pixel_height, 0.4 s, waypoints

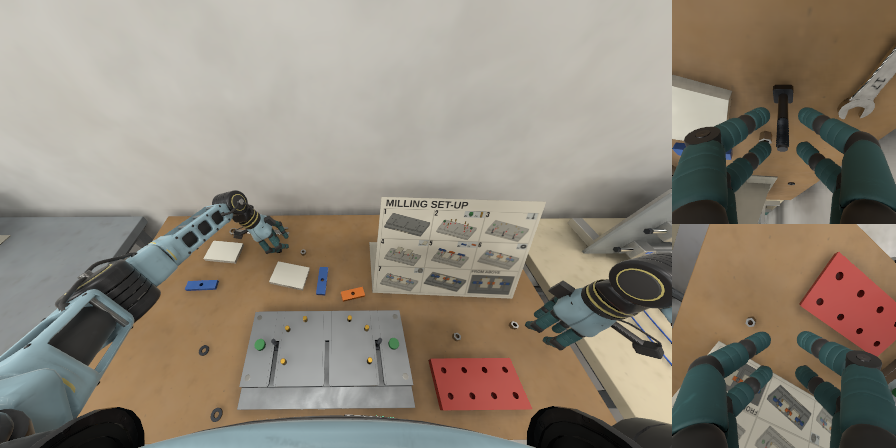R 448 510 142, 0 100 0, -82 0 -57, 22, tips 19 -19 131, 19 19 131, -19 19 131, -19 -19 131. L -188 624 443, 44 90 7, -15 0 99, 24, tips 19 20 131, 19 -20 131, -19 -20 131, -19 20 131. Base. Head 0 50. Camera 668, 0 76 64, 100 0 0

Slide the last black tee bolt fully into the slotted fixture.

R544325158500499501499m500500500r500500500 L280242045501501500491t500495500i500504500m500505500r500495500 B500500500
